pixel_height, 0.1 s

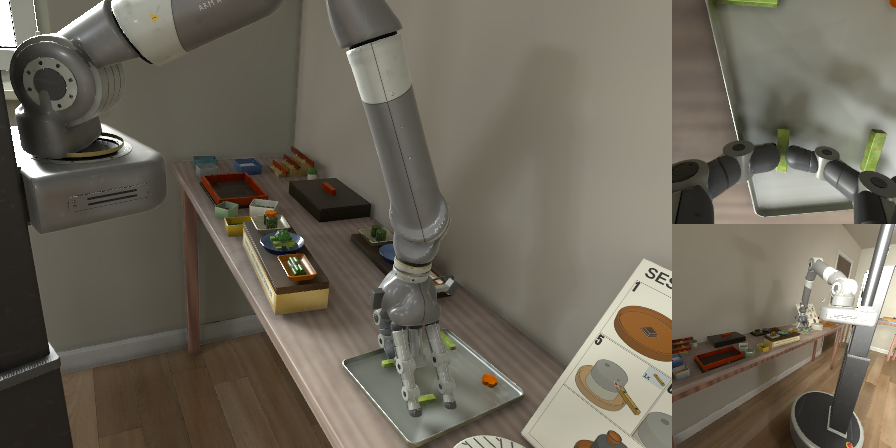R 158 564 704, 0 100 0, 36 0 -93, 4, tips 0 -16 158, 30 122 159, 0 12 160, -30 120 161. Base. Camera 580, 4 40 91, 100 -9 0

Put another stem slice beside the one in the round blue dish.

R395354027500500500496t500502498i500494505m500497499r500500499 B500500500
